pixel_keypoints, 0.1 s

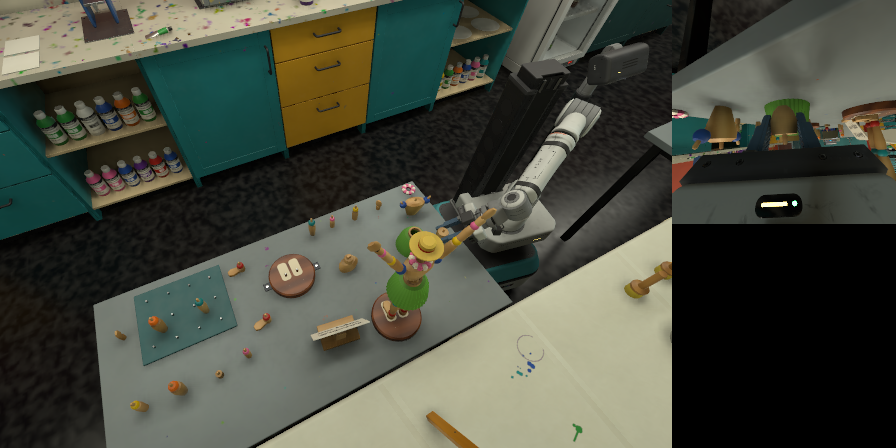R 334 32 1070, -79 38 47, 5 82 -57, 35. Base. Camera 1662, 1 -57 -82

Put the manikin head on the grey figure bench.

R642492506603511498605519516 B500500500
